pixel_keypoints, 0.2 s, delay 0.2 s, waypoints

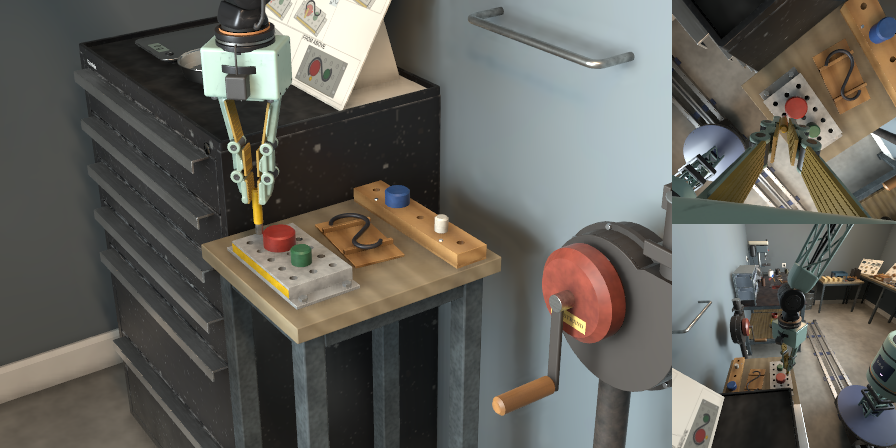R -127 -59 1779, 3 89 45, 97 8 -22, 14. Camera 858, -3 -89 -45

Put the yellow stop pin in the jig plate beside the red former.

R417371510414473509429476510
